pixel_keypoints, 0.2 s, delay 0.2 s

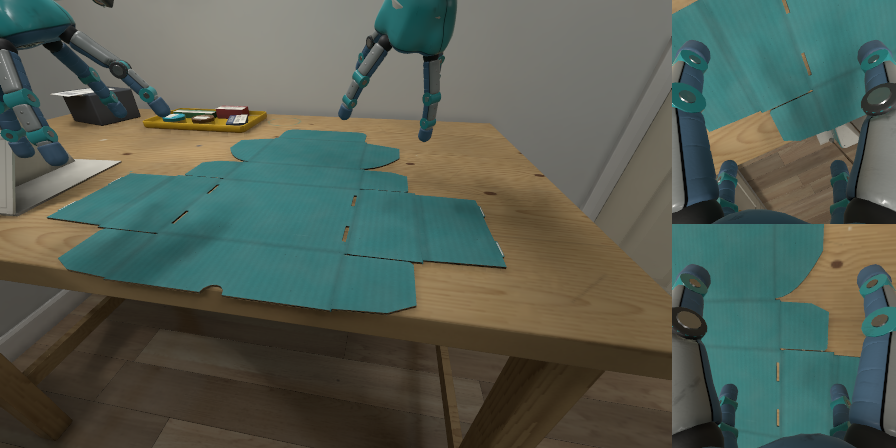R 74 -169 386, -12 49 86, 51 78 -37, 126, tips 0 -73 123, 72 0 123, 0 72 123, -72 0 123. L -257 -102 305, 22 76 61, 95 -31 5, 126, tips 0 73 123, 73 0 123, 0 -73 123, -73 0 123. Base. Head 9 33. Camera 198, 0 -84 -55

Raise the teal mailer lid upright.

R589152502t500500500i500500500m500500500r500500500 L261191787384304781286382738 B500500500
